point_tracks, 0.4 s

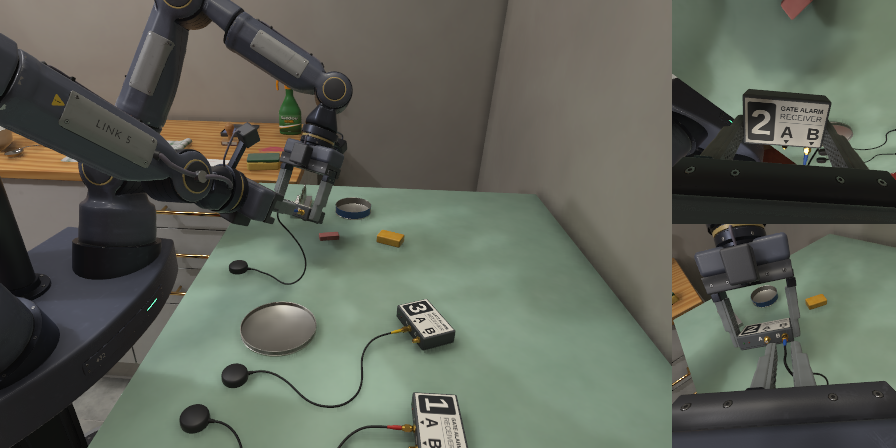R -91 -32 764, 51 13 85, 76 39 -52, 15. L -75 -31 843, -31 95 4, 80 29 -53, 84. Camera 467, 1 -89 -46
0: (232.4, 190.7, 0.662)
1: (274.7, 200.7, 0.774)
2: (289.2, 208.3, 0.755)
10: (314.9, 145.6, 0.838)
11: (316.5, 214.0, 0.815)
12: (275.0, 199.2, 0.871)

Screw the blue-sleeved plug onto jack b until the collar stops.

0: (211.3, 176.9, 0.616)
1: (260.3, 192.2, 0.726)
2: (275.7, 198.1, 0.706)
10: (324.6, 148.7, 0.822)
11: (322.2, 217.9, 0.806)
12: (289.5, 203.9, 0.865)
